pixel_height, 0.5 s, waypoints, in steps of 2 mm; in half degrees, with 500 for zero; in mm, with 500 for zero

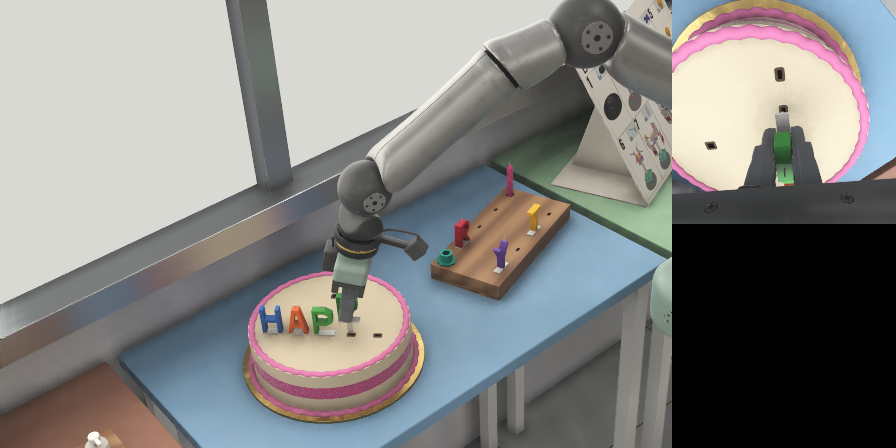R -83 976 1199, -21 98 4, -17 0 -99, 12. Camera 1882, -6 56 82, 99 10 0

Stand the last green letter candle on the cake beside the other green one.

R348321441500501500498
